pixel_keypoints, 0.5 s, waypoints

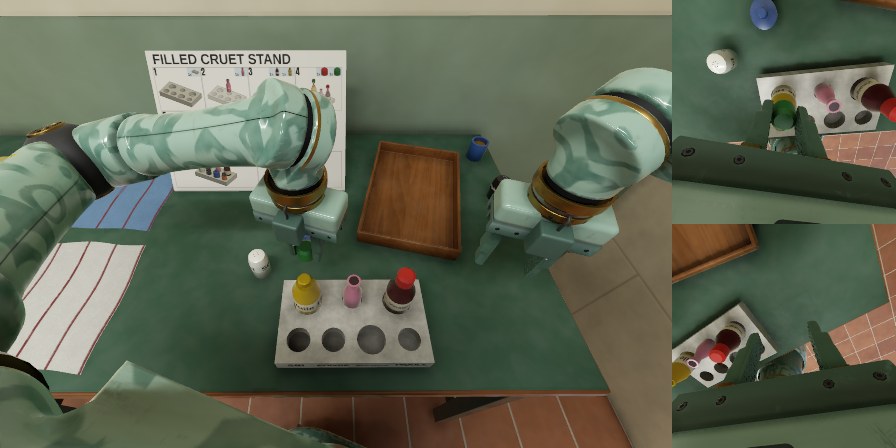R 236 51 411, 0 62 79, 95 26 -19, 55. L -45 38 446, 0 61 79, 95 25 -19, 27. Base. Head 19 52. Camera 1333, 0 -62 -79

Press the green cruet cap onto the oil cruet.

R719466501640542500697565500 L457489475472569484459563473
